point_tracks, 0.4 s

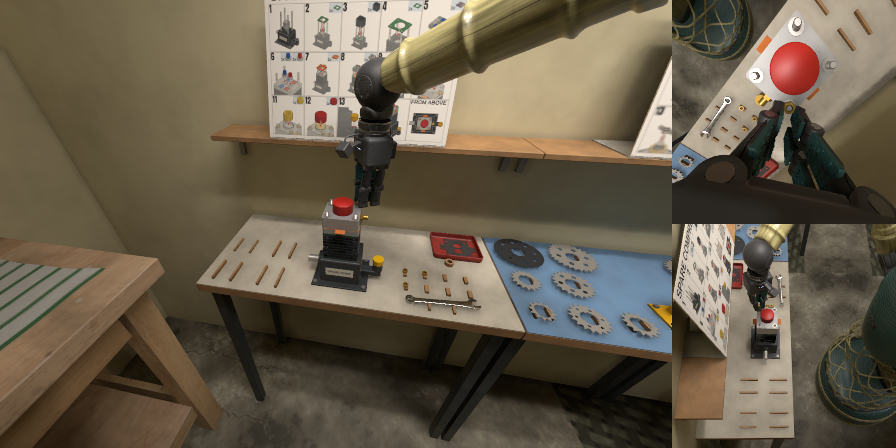R 73 -63 594, -2 82 58, -28 -56 78, 12. Camera 509, 0 -82 -57
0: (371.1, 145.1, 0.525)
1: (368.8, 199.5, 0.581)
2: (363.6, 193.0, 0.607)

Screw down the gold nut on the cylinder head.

0: (370.7, 147.7, 0.512)
1: (364.7, 201.7, 0.574)
2: (367.5, 197.7, 0.589)
